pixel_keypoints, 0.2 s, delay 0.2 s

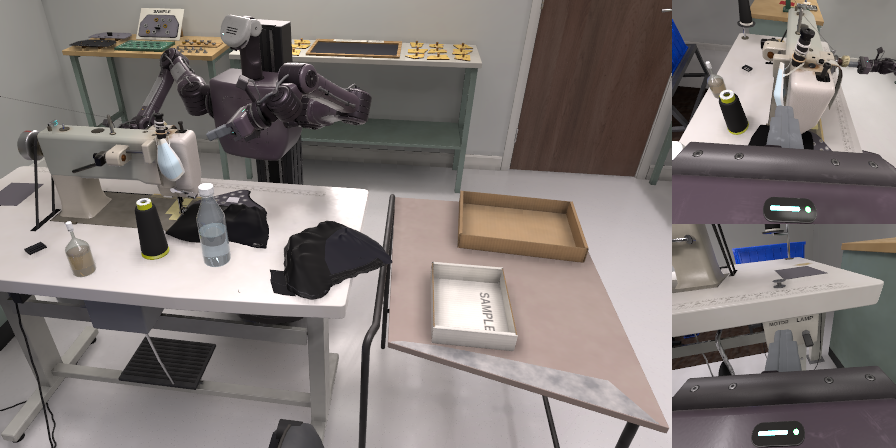R -867 -213 1804, -31 62 -72, -95 -17 26, 0. L -307 -221 1266, -89 29 34, 14 -54 83, 0. Base. Camera 1528, 0 -84 -54

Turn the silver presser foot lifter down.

R281397511263424510256423512 L418362516381384518377391514 B500500500
